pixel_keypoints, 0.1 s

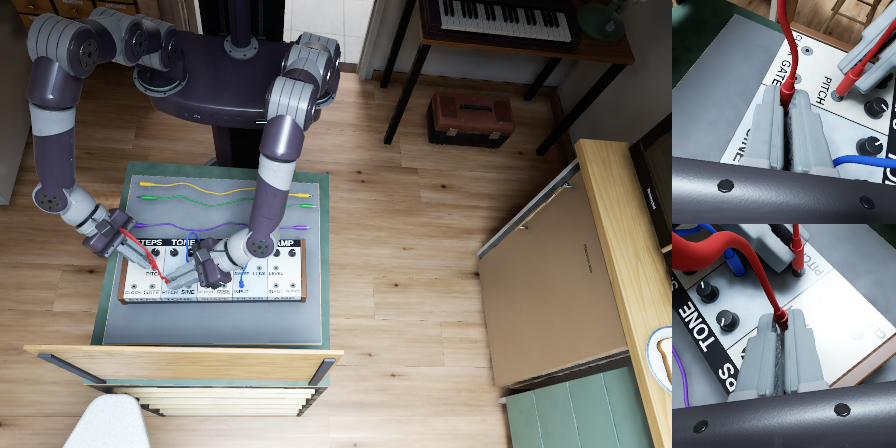R -408 79 1048, 57 63 53, -45 78 -44, 9. L -345 122 1041, -88 41 24, -31 -88 37, 9. Base. Camera 1111, 14 -43 -89

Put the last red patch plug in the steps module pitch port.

R266504508315550506309560509 L385553507339579505340592508
